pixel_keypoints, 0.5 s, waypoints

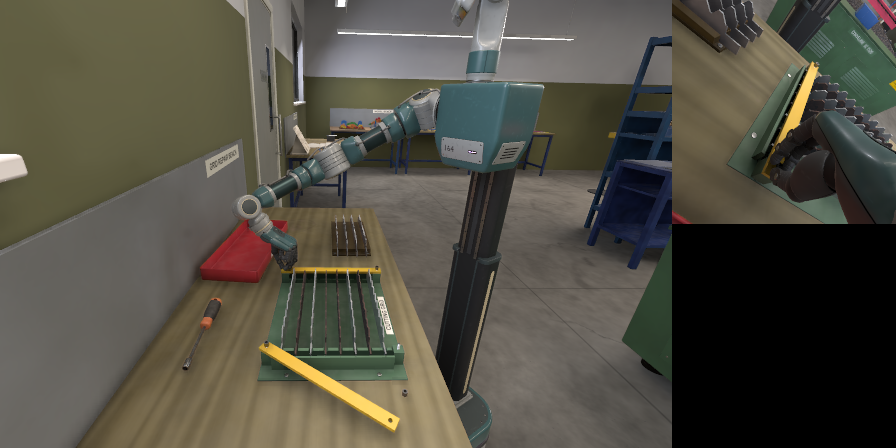R -161 131 977, -4 93 37, 100 2 5, 0, tips 17 38 124, 24 54 125, 6 49 124, -10 43 56, -22 42 51. Base. Camera 553, 2 -93 -38

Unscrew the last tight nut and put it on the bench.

R447508499444562493453558507t498512496i498493497m500498499r500500500l501500500 B500500500
